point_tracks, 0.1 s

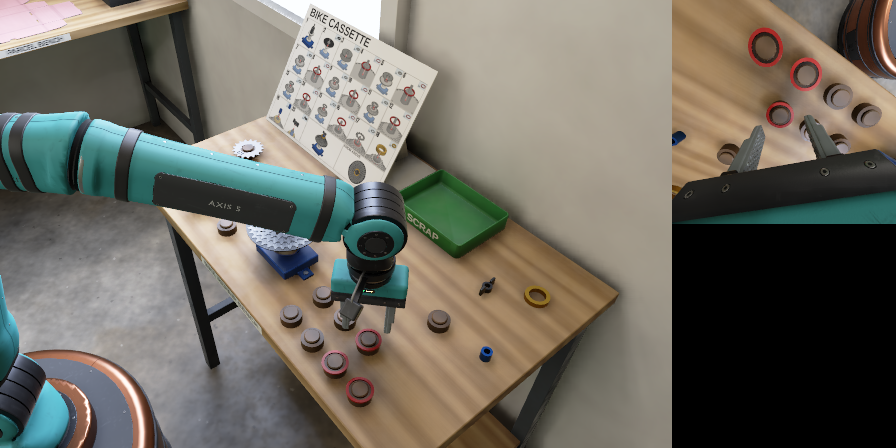R 50 158 898, -1 73 69, -99 -10 10, 56. Base. Camera 789, 0 -73 -69
0: (369.5, 271.6, 0.815)
1: (389.4, 323.7, 0.895)
2: (342.6, 318.3, 0.902)
base: (0.000, 0.000, 0.000)

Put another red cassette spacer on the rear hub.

0: (372.2, 275.3, 0.814)
1: (392.2, 327.5, 0.892)
2: (345.3, 322.2, 0.900)
